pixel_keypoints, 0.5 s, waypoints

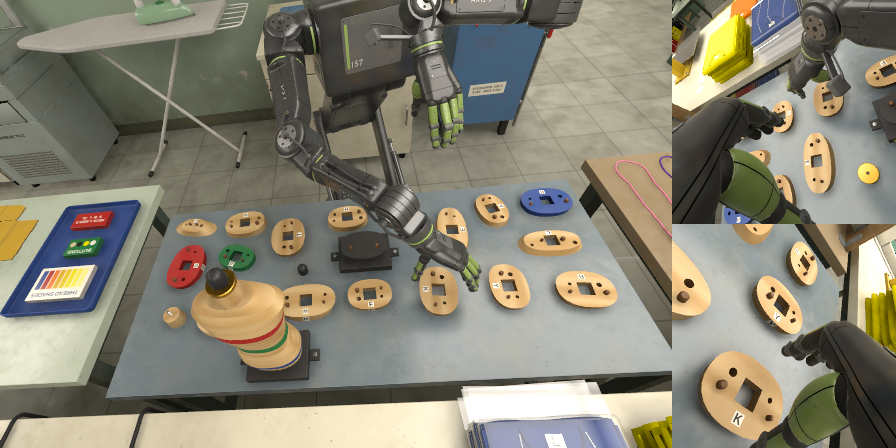R 230 115 729, 7 79 61, 99 1 -13, 95, tips 15 -9 124, 21 98 126, 4 103 125, -12 104 122, -28 102 103. L 193 -208 718, 11 61 79, -27 -74 61, 96, tips 15 12 123, 21 -106 124, 4 -106 125, -13 -107 122, -28 -104 102. Base. Camera 738, -11 -61 -78

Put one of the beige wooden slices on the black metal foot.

R607533558t500500500i500504499m500500500r500500500 L595273500577332500601378500
